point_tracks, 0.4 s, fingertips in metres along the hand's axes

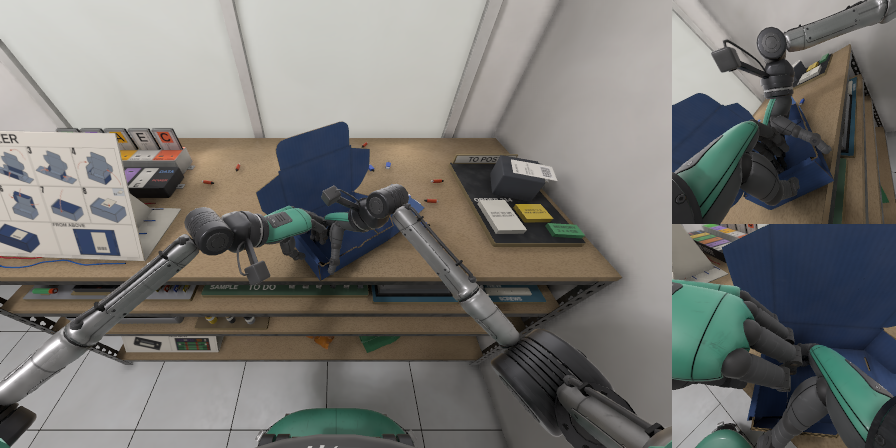R -33 69 584, -40 85 35, -35 -50 80, 96, tips 15 -19 119, 21 113 120, 4 114 121, -13 114 118, -28 111 98. L -56 50 537, 25 51 82, -74 65 -17, 40, tips 15 -19 124, 21 -75 125, 4 -75 125, -12 -75 122, -28 -78 110. Base. Head 0 42. Camera 1335, 0 -68 -73
0: (341.6, 208.1, 0.542)
1: (329.3, 267.0, 0.538)
2: (314.5, 238.4, 0.630)
3 thumb: (0.015, -0.019, 0.119)
4 index: (0.021, 0.113, 0.120)
5 middle: (0.004, 0.114, 0.121)
6 ring: (-0.013, 0.114, 0.118)
7 little: (-0.028, 0.111, 0.098)
10: (287.3, 216.9, 0.439)
11: (299.3, 254.9, 0.532)
12: (320.1, 236.8, 0.543)
13 thumb: (0.015, -0.019, 0.124)
14 index: (0.021, -0.075, 0.125)
15 middle: (0.004, -0.075, 0.125)
16 ring: (-0.012, -0.075, 0.122)
17 little: (-0.028, -0.078, 0.110)
base: (0.000, 0.000, 0.000)
head: (0.001, 0.733)

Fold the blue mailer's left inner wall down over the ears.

0: (341.3, 208.3, 0.542)
1: (329.1, 267.1, 0.538)
2: (314.3, 238.6, 0.631)
3 thumb: (0.015, -0.020, 0.119)
4 index: (0.022, 0.112, 0.121)
10: (296.3, 225.3, 0.467)
11: (301.2, 262.7, 0.556)
12: (321.9, 246.7, 0.571)
17 little: (-0.028, -0.077, 0.110)
